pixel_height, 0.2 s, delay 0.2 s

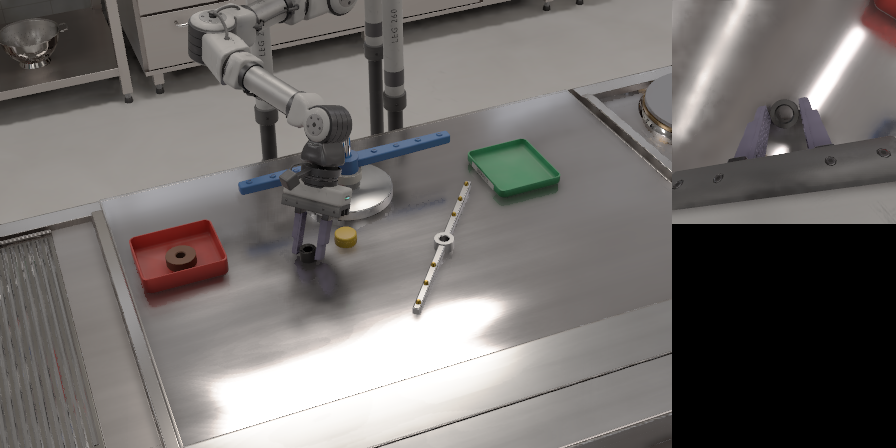R -97 1133 1442, -19 90 -39, -90 -1 43, 34. Camera 1152, -3 60 80, 100 4 0

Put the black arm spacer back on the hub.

R308245025500500500481
